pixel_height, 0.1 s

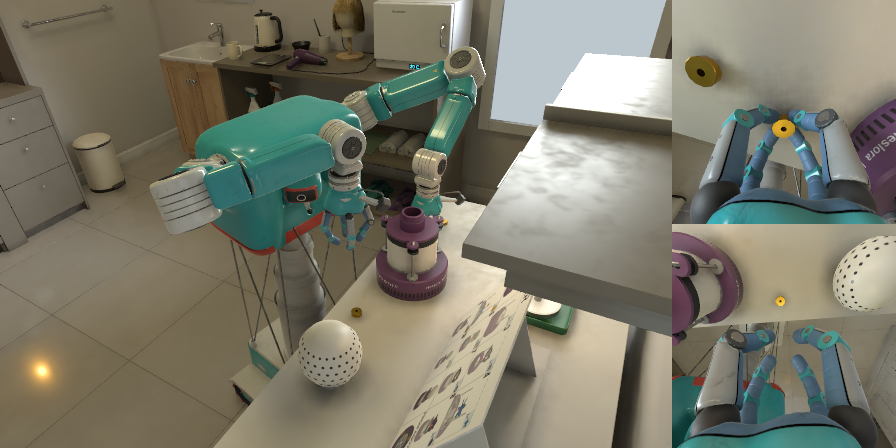R -10 559 797, 0 100 0, -99 0 -15, 31, tips 0 -23 123, 22 0 124, 0 22 123, -22 0 123. L 203 763 1095, -1 100 -1, 64 0 -77, 18, tips 0 16 123, 16 0 122, 0 -16 123, -16 0 122. Base. Camera 783, -3 55 84, 100 6 0

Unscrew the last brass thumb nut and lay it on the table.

R347237224500500500501t500500500i500500500m500500500r501500500 L424233016500500500485t500487493i483501490m500519490r518501490 B500500500
